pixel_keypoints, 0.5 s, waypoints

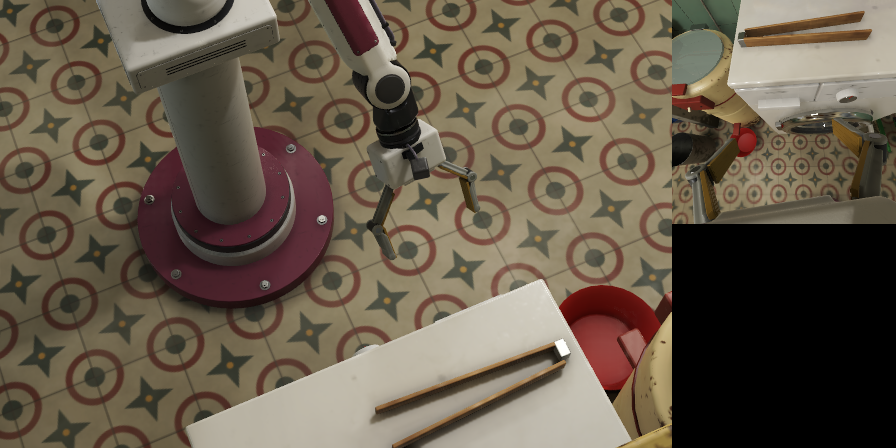R 151 14 1754, 31 80 52, -85 47 -22, 144. Camera 2478, -4 -44 -90

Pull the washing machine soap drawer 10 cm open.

R617469507679531505583590513
